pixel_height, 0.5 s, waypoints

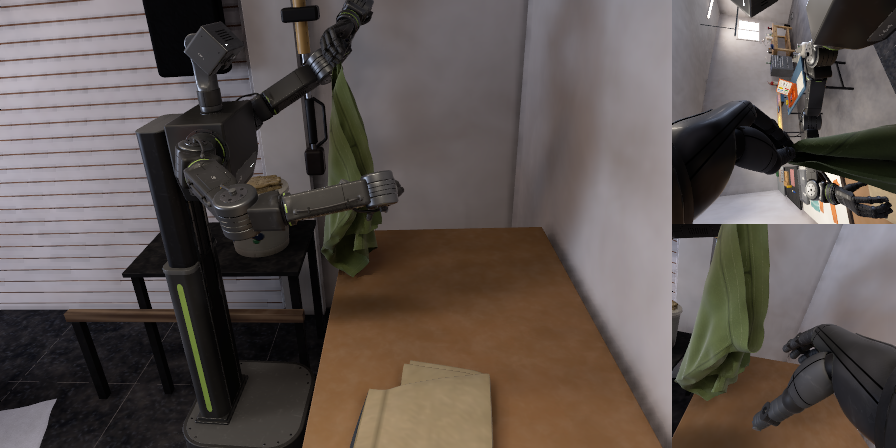R 60 502 1149, -19 83 52, 49 -38 78, 79, tips 12 -7 104, 18 85 105, 3 85 105, -11 85 102, -23 84 88. L -13 201 1379, 15 73 -66, 90 17 40, 0, tips 14 -39 102, 16 -48 106, 4 -43 104, -10 -41 102, -23 -42 92. Base. Camera 888, -3 43 90, 100 8 0

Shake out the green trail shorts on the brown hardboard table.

R378193400507514534502t500497499i500502500m500503500r500503500l500503498 L336061687t501486493i500513495m500504498r500499500l500500500
